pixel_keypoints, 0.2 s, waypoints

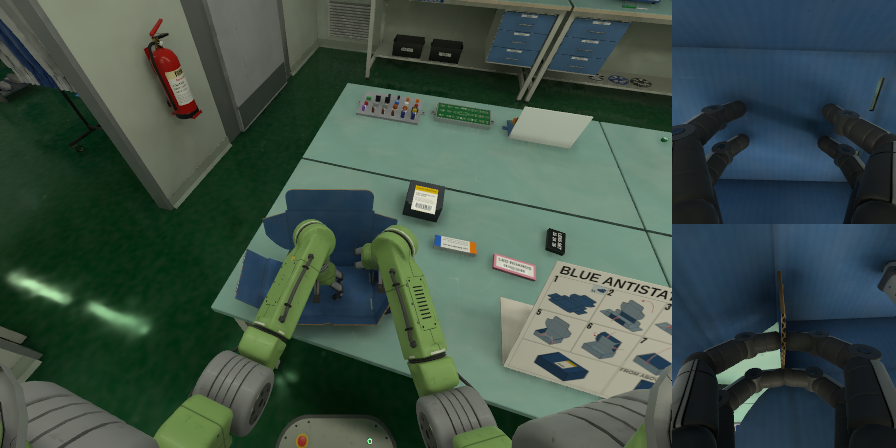R 102 105 838, -7 22 97, -100 -2 -6, 0, tips 19 -8 131, 18 6 131, -18 5 129, -18 -6 129. L -46 190 830, 1 62 79, -100 0 1, 70, tips 18 43 145, 18 -43 145, -18 -43 145, -18 43 145. Base. Head 0 52. Camera 1614, 0 -62 -78

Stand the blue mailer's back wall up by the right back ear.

R543557500538562500531562500t499519484i500471473m500472476r500527476 L481571512466601510499602510t500500500i500499501m500499500r500496501 B500500500 E501500
